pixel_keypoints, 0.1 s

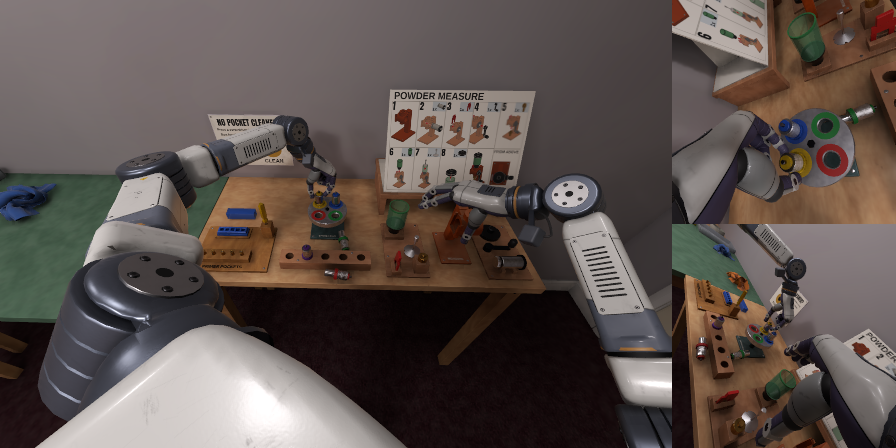R 241 -6 594, -26 48 84, -71 -68 18, 96, tips 15 -12 123, 21 106 124, 4 106 125, -13 107 122, -28 104 102. L -51 -94 826, -19 73 66, -91 12 -40, 16, tips 17 -24 125, 15 -67 125, 7 -44 64, -10 -42 58, -22 -41 52. Base. Head 42 47. Camera 1484, 0 -69 -73

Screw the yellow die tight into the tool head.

R645447499 L487399508479455498486452502t500500500i500501500m500500500r500500500l500500500 B500500500 E499500
